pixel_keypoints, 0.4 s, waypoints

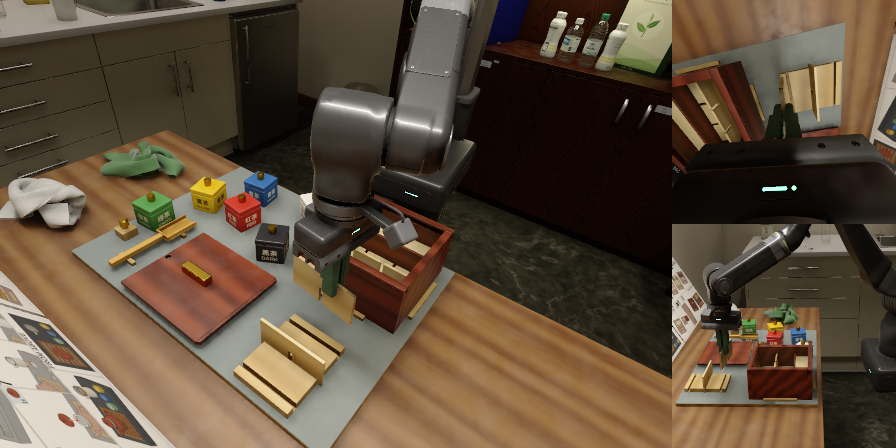R -4 81 545, -8 79 61, -67 41 -62, 4. Base. Camera 539, 8 -79 -61

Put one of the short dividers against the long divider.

R528420509523533500510537516 B500500500
